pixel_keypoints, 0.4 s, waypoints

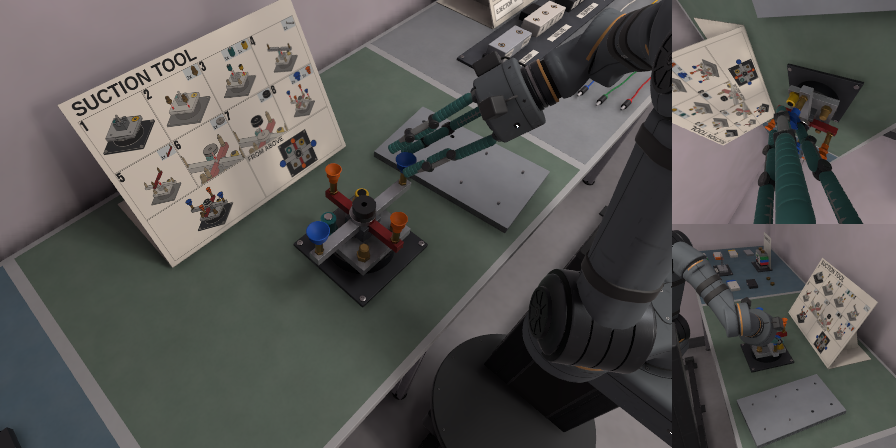R 112 -109 710, -77 37 53, 64 47 61, 36. Camera 675, 0 -58 -82

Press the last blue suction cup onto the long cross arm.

R639340498557378494580413503
